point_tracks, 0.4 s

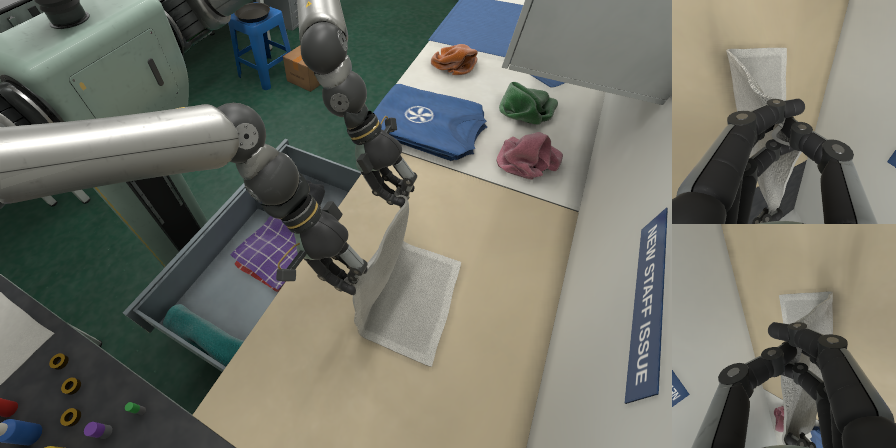R 32 94 624, 53 68 50, -69 1 72, 0, tips 0 4 139, 23 -6 141, 0 19 150, -23 -4 141. L 134 -60 732, 51 70 49, 71 -2 -71, 0, tips 0 4 144, 23 10 141, 0 -11 149, -23 10 141. Base. Camera 1592, -4 -59 -81
0: (315.1, 230.8, 0.564)
1: (357.8, 277.7, 0.617)
2: (349.5, 276.5, 0.631)
3: (0.000, 0.004, 0.139)
4: (0.023, -0.006, 0.141)
5: (0.000, 0.019, 0.150)
6: (-0.023, -0.004, 0.141)
10: (373.7, 146.1, 0.672)
11: (404.8, 193.3, 0.724)
12: (396.6, 194.0, 0.739)
13: (0.000, 0.004, 0.144)
14: (0.023, 0.010, 0.141)
15: (0.000, -0.011, 0.149)
16: (-0.023, 0.010, 0.141)
base: (0.000, 0.000, 0.000)

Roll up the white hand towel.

0: (307.5, 234.2, 0.585)
1: (345.7, 278.7, 0.645)
2: (337.6, 277.0, 0.659)
3: (0.000, 0.014, 0.132)
5: (0.000, -0.005, 0.141)
10: (365.5, 151.3, 0.694)
11: (392.4, 197.3, 0.753)
12: (384.4, 197.4, 0.766)
13: (0.000, -0.016, 0.132)
14: (0.023, 0.011, 0.140)
15: (0.000, 0.011, 0.140)
16: (-0.023, 0.011, 0.140)
